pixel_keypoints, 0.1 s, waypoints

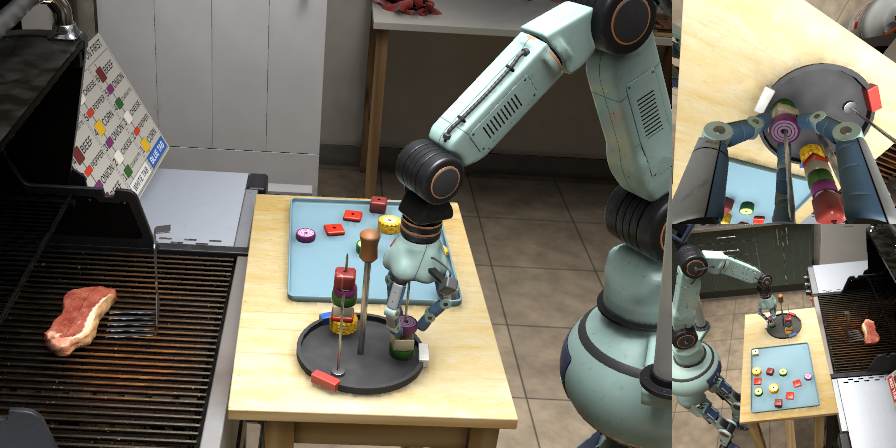R 107 147 1460, -10 88 47, -99 -12 1, 33, tips 0 -25 147, 21 13 147, -21 12 146. Base. Camera 1832, 6 -88 -47

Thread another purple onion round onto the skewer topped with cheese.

R579540500588644500550638500t500496500i504502500m496502500 B500500500
